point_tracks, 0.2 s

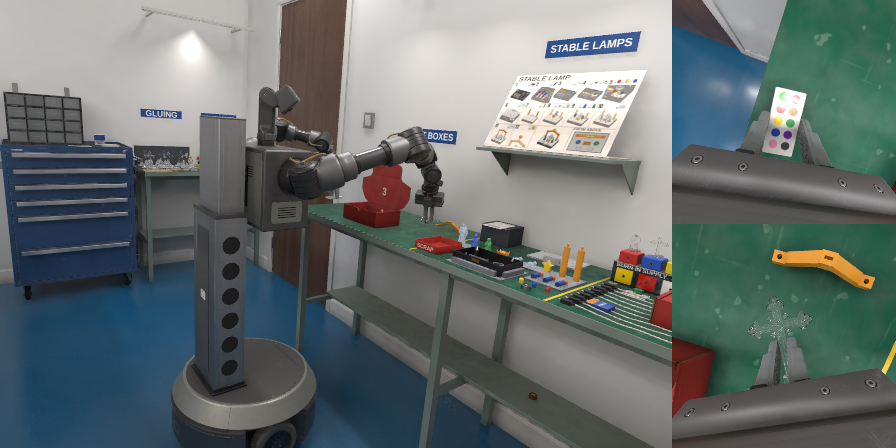R 388 -22 1809, 6 87 49, 91 16 -38, 11. L -11 -148 2221, 16 89 42, 67 21 -71, 39. Base. Camera 418, 7 -97 -23
0: (428.9, 191.9, 1.750)
1: (423.9, 217.2, 1.815)
2: (431.2, 218.3, 1.803)
10: (329.0, 172.4, 2.171)
11: (336.8, 195.3, 2.200)
12: (329.1, 193.4, 2.243)
base: (0.000, 0.000, 0.000)

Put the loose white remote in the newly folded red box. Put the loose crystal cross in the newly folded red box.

0: (429.0, 191.0, 1.748)
1: (424.2, 216.4, 1.812)
2: (431.0, 217.4, 1.801)
10: (328.8, 171.8, 2.167)
11: (336.4, 194.6, 2.198)
12: (329.2, 192.8, 2.238)
